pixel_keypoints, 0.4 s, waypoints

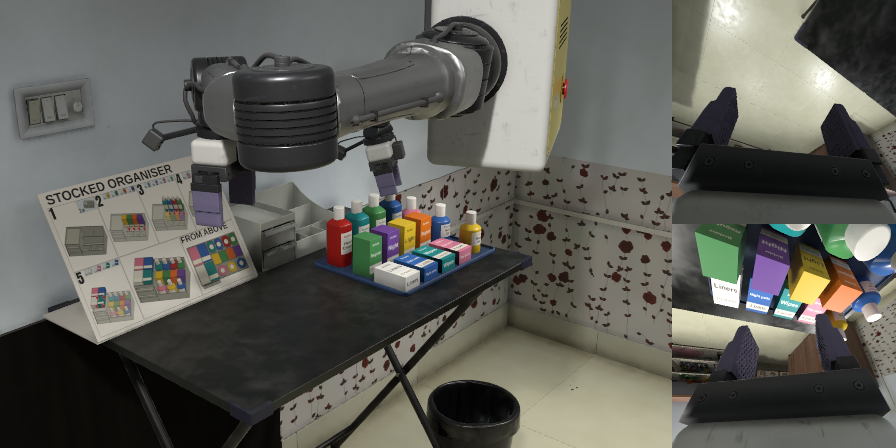R 122 -86 1849, 25 93 25, 20 -31 93, 64. L -155 -25 1168, 1 94 33, 32 -31 89, 94. Base. Camera 1467, -1 -94 -33

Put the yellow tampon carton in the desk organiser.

R550378507563461511552447511 L386348500 B500500500
